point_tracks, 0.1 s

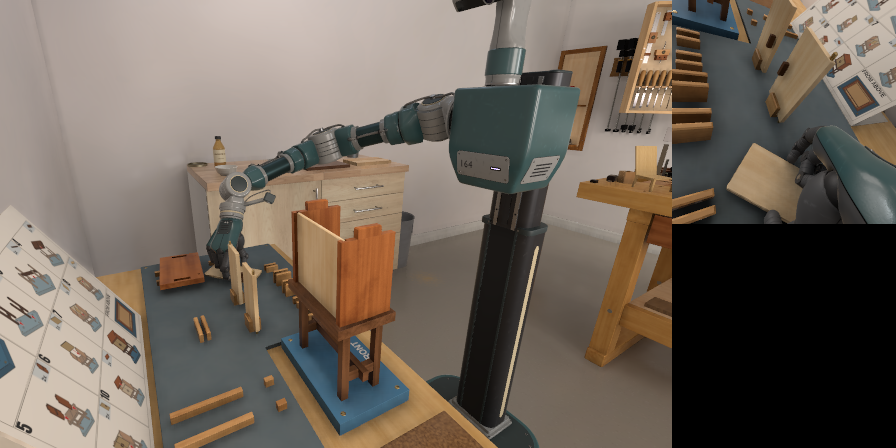R -252 124 884, 10 93 36, -20 38 -91, 37, tips 16 11 113, 15 83 114, 6 44 74, -9 40 66, -21 39 59. Base. Camera 418, 2 -95 -32
0: (226.2, 228.3, 0.840)
1: (241.5, 266.1, 0.910)
2: (231.2, 277.4, 0.858)
3: (0.016, 0.011, 0.113)
4: (0.015, 0.083, 0.114)
5: (0.006, 0.044, 0.074)
6: (-0.009, 0.040, 0.066)
7: (-0.021, 0.039, 0.059)
base: (0.000, 0.000, 0.000)

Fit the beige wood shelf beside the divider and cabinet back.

0: (226.4, 229.4, 0.841)
1: (241.6, 267.1, 0.911)
2: (231.2, 278.5, 0.858)
3: (0.015, 0.011, 0.113)
5: (0.006, 0.043, 0.075)
